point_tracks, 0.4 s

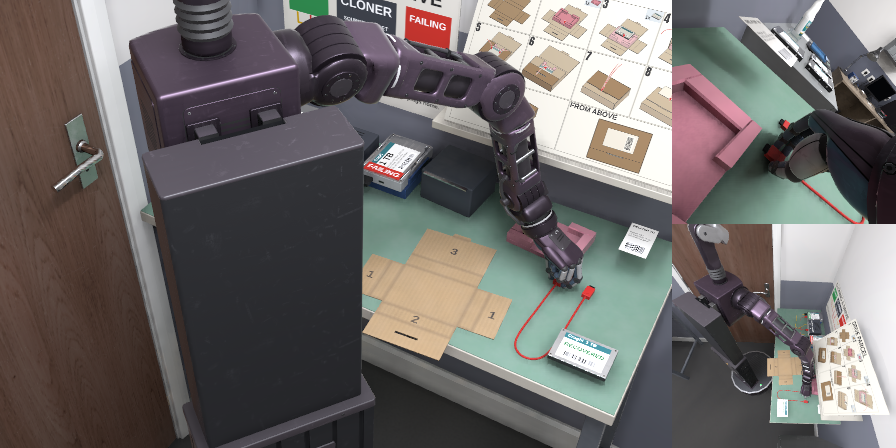R 419 101 1578, 2 75 66, 81 38 -45, 15, tips 13 26 105, 20 54 107, 5 52 106, -8 34 56, -18 33 50. Base. Camera 1138, -1 -75 -66
0: (569.4, 229.0, 1.499)
1: (550.3, 273.1, 1.586)
2: (567.4, 280.5, 1.570)
3: (0.013, 0.026, 0.105)
4: (0.020, 0.054, 0.107)
5: (0.005, 0.052, 0.106)
6: (-0.008, 0.034, 0.056)
7: (-0.018, 0.033, 0.050)
base: (0.000, 0.000, 0.000)

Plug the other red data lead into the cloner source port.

0: (568.8, 229.6, 1.501)
1: (553.0, 275.1, 1.584)
2: (563.0, 279.4, 1.575)
3: (0.015, 0.047, 0.097)
4: (0.018, 0.041, 0.102)
5: (0.004, 0.041, 0.101)
6: (-0.008, 0.034, 0.053)
7: (-0.018, 0.033, 0.048)
